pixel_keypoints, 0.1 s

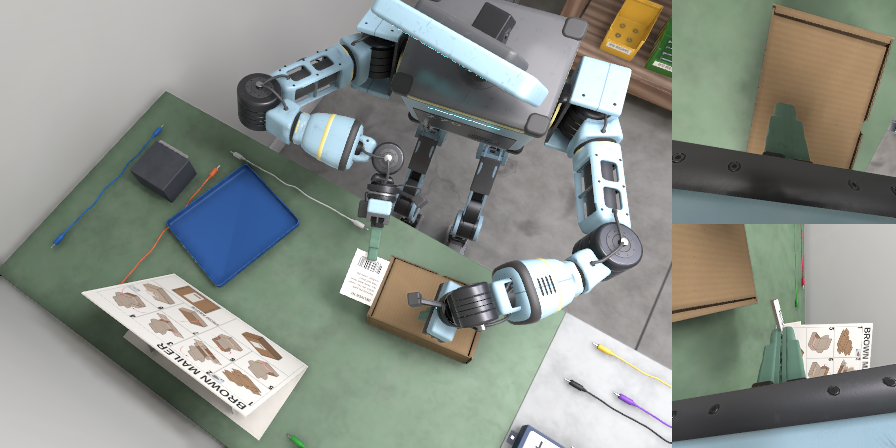R 80 67 1110, -15 98 9, -13 7 -99, 0. L 194 201 1110, -26 27 93, 40 -84 36, 0. Base. Camera 1232, -5 -41 -91

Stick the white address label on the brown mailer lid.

R571481491563562491563564490 L613627500589628501585644499 B500500500
